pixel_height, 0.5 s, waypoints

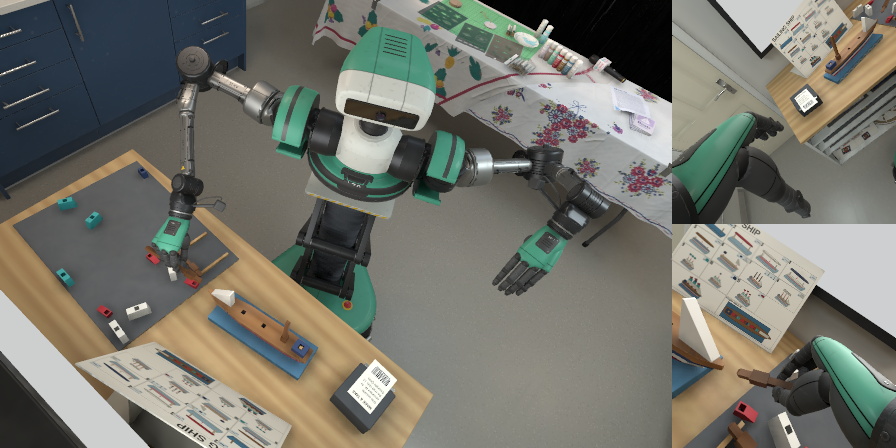R -242 1038 537, 7 94 -34, -32 -30 -90, 0, tips 15 35 124, 16 56 125, 6 44 63, -10 42 56, -22 42 51. L 557 782 472, 0 100 0, 70 0 72, 96, tips 15 12 123, 21 -106 124, 4 -106 125, -13 -107 122, -28 -104 102. Base. Camera 1146, 14 81 57, 98 -17 0

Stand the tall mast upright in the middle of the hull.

R172302135491466548500t501508498i501492497m500500500r500500501l500500500 L510268364 B500500500
